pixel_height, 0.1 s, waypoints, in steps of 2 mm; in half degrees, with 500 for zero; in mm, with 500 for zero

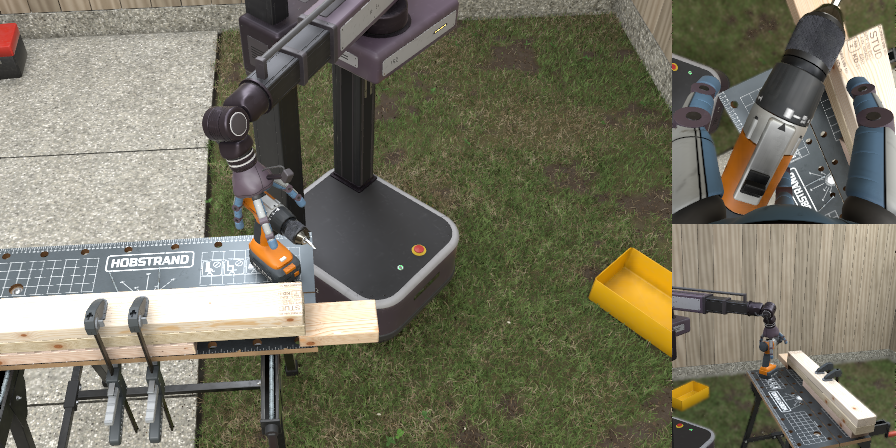R -156 1192 1123, 30 93 -22, -75 9 -65, 142, tips 0 -82 146, 71 41 147, -71 41 147. Camera 2145, -1 73 68, 100 1 0

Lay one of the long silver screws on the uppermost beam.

R270221477500500499499t500500500i500500500m501499500
